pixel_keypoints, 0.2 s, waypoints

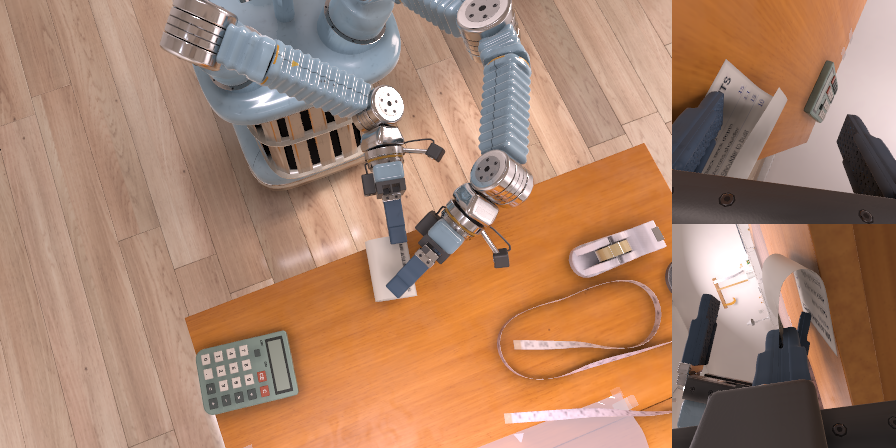R 106 22 935, 15 99 -6, 7 5 100, 2. L 114 91 900, -61 71 35, -35 15 -92, 93. Camera 1704, 0 -23 -97

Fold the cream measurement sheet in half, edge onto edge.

R556417509568518518566517512 L617505502559594500575569505
